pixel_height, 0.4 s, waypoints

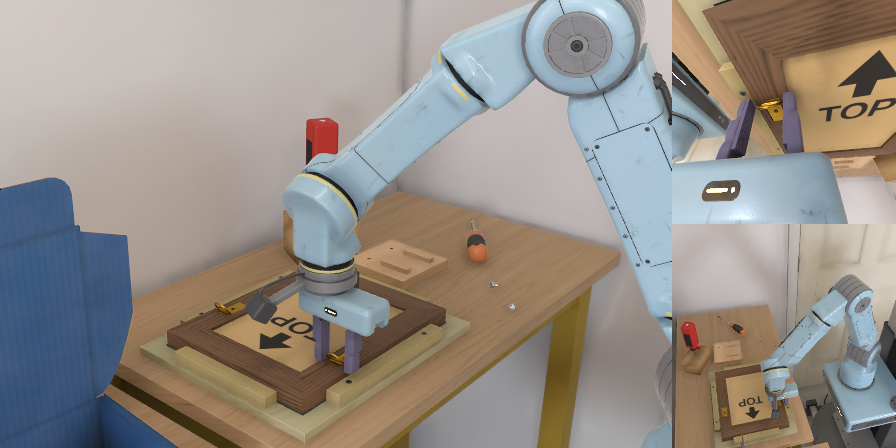R -2 509 881, 0 100 1, -77 -1 64, 34. Camera 543, 1 37 93, 100 -2 0

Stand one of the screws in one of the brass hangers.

R325335053
